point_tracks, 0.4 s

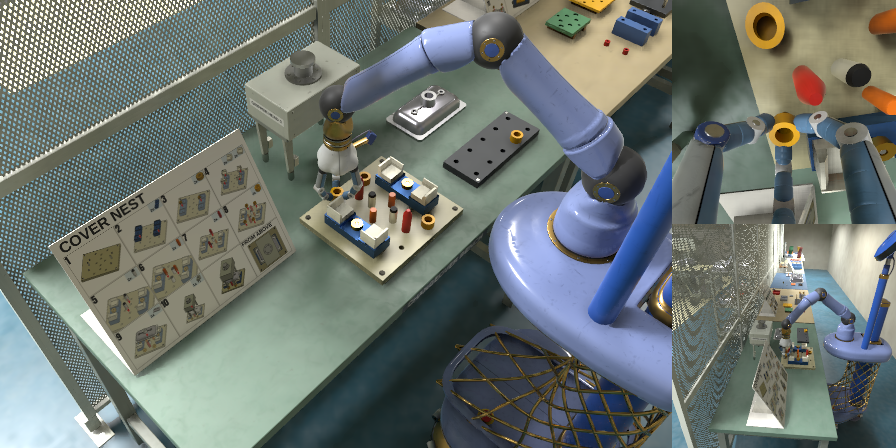R 3 -74 1495, 0 65 76, 10 76 -64, 23, tips 0 -19 146, 16 10 146, -18 10 146. Base. Camera 1146, 0 -65 -76
0: (336.5, 151.5, 1.404)
1: (335.4, 183.5, 1.509)
2: (337.4, 197.1, 1.482)
3: (0.000, -0.019, 0.146)
4: (0.016, 0.010, 0.146)
5: (-0.018, 0.010, 0.146)
base: (0.000, 0.000, 0.000)

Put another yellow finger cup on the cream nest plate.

0: (337.7, 154.2, 1.409)
1: (336.3, 187.8, 1.510)
2: (337.6, 196.7, 1.493)
3: (0.000, -0.005, 0.139)
4: (-0.002, 0.001, 0.136)
5: (0.001, -0.001, 0.135)
